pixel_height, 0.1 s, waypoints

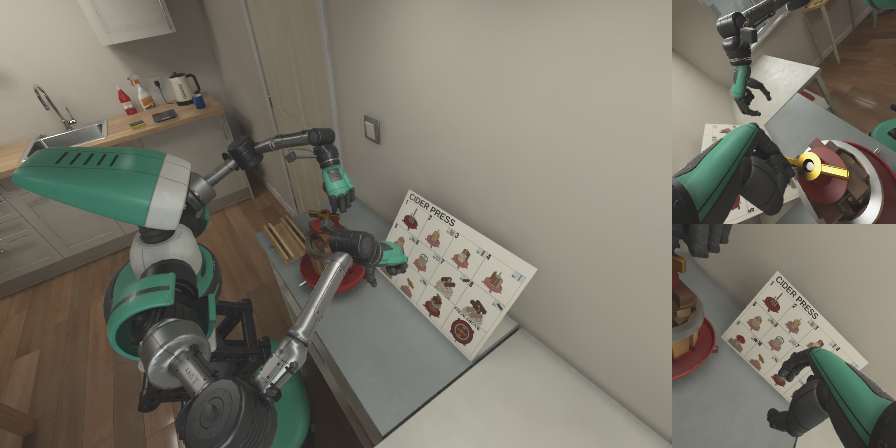R 49 593 496, -1 100 0, 75 0 66, 48, tips 15 15 124, 24 78 125, 6 78 125, -10 41 66, -22 39 60. L -62 557 717, -1 100 1, -34 -1 94, 0, tips 21 -44 80, 19 -37 119, 6 -43 75, -10 -40 66, -22 -39 59. Base. Camera 831, -7 64 76, 99 11 0

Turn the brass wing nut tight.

R382274238500499500500t500500500i500500500m500499500r500500500l500500500 L327220273500500500500t500499501i499496502m501500500r500500501l500500500 B500500500
